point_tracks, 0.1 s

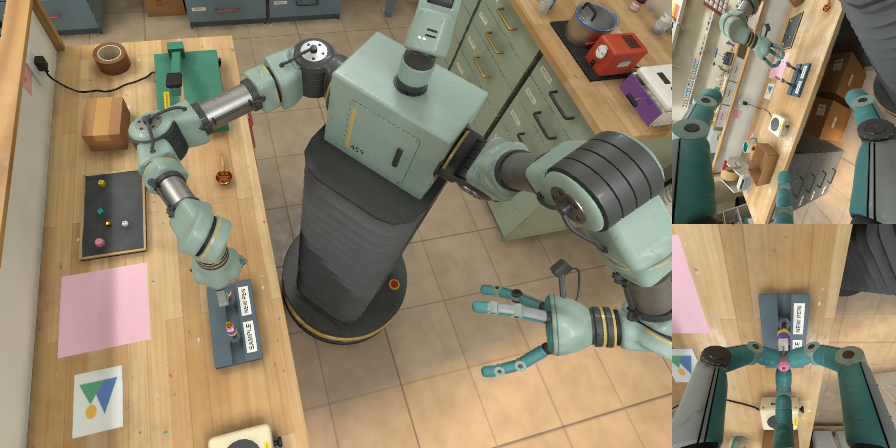R -244 128 893, -11 46 88, 95 30 -4, 10, tips 0 -13 132, 11 6 132, -12 6 132. L 251 164 689, -91 6 41, 32 -53 79, 142, tips 0 82 147, 71 -41 147, -71 -41 147. Base. Camera 1037, 11 -46 -88
0: (214.0, 261.1, 0.787)
1: (215.6, 280.0, 0.893)
2: (228.8, 284.3, 0.892)
3: (0.000, -0.013, 0.132)
4: (0.011, 0.006, 0.132)
5: (-0.012, 0.006, 0.132)
10: (567.6, 324.5, 0.640)
11: (487.0, 289.4, 0.753)
12: (483.6, 359.7, 0.625)
13: (0.000, 0.082, 0.147)
14: (0.071, -0.041, 0.147)
15: (-0.071, -0.041, 0.147)
base: (0.000, 0.000, 0.000)

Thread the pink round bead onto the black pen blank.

0: (214.3, 262.7, 0.793)
1: (218.0, 281.9, 0.899)
2: (226.7, 284.7, 0.899)
3: (0.000, -0.010, 0.130)
4: (0.006, 0.005, 0.129)
5: (-0.007, 0.004, 0.129)
10: (567.6, 324.3, 0.640)
11: (487.0, 289.4, 0.753)
12: (483.7, 359.5, 0.625)
